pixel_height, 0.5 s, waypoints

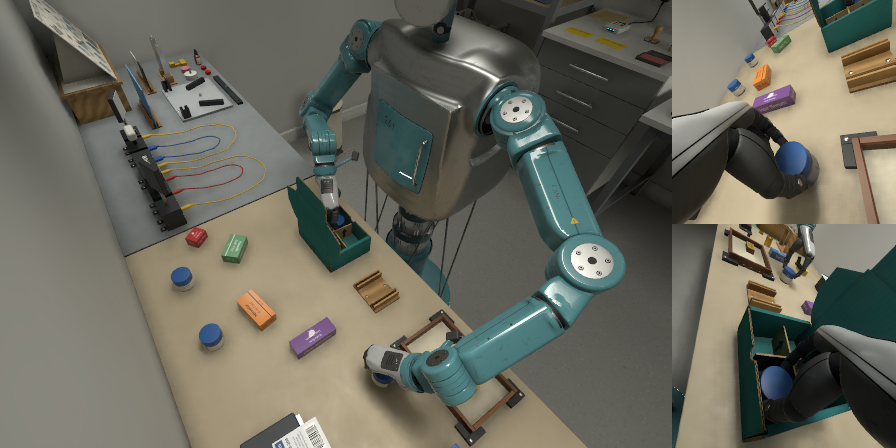R 1 783 720, 14 99 -1, -7 0 -100, 31, tips 15 14 125, 15 76 125, 6 45 63. L 103 788 289, 6 99 12, 91 -1 -40, 28, tips 15 -16 124, 16 -74 125, 6 -44 71. Base. Camera 835, 0 74 67, 100 0 0

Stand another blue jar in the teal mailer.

R326194132500498499499t500501500i500500500m500500507 L383368047500500500485t500489499i501511498m500500494
